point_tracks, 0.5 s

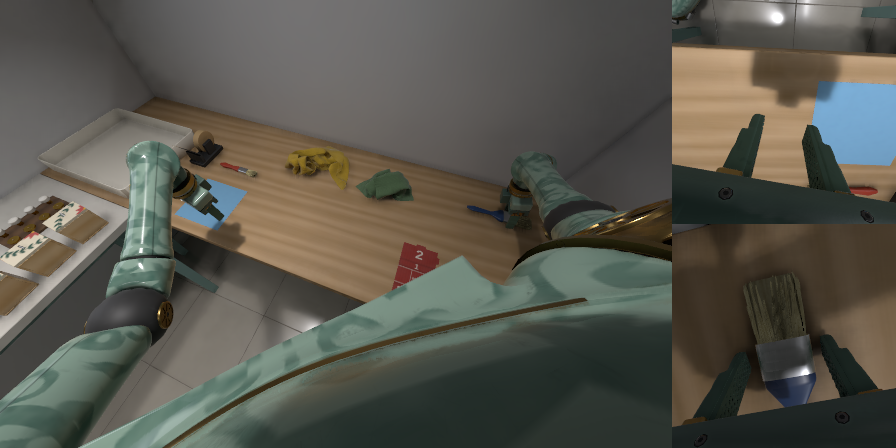R 584 -26 754, 28 60 75, -35 79 -50, 68. L -344 -33 626, 5 41 91, -85 -46 26, 38. Base. Head -25 58. Camera 643, 0 -53 -85
0: (520.7, 189.9, 0.664)
1: (508.1, 205.3, 0.776)
2: (509.2, 225.5, 0.732)
10: (183.1, 187.0, 0.517)
11: (204.7, 206.5, 0.634)
12: (219.3, 215.8, 0.618)
base: (0.000, 0.000, 0.000)
head: (-0.437, 1.013)

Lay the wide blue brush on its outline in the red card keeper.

0: (520.8, 189.8, 0.664)
1: (508.5, 210.3, 0.765)
2: (509.0, 220.1, 0.743)
10: (183.0, 187.0, 0.517)
11: (204.6, 206.5, 0.633)
12: (219.2, 215.7, 0.618)
